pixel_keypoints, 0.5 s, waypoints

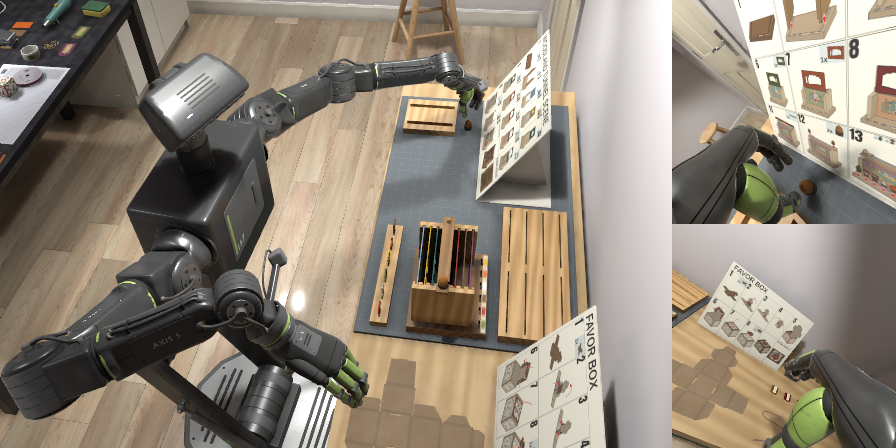R -17 239 1068, 7 67 74, 96 16 -23, 96, tips 15 -12 123, 21 106 124, 4 106 125, -13 107 122, -28 104 102. L 384 -331 1959, 8 67 74, -66 59 -46, 32, tips 15 -23 124, 24 -70 126, 6 -70 126, -10 -40 66, -21 -40 59. Base. Camera 1332, -7 -67 -74

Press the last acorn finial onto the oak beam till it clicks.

R482663500t500500500 L634288507626344508635332506t500495499i500503499m500503499r500500499l500500500 B500500500
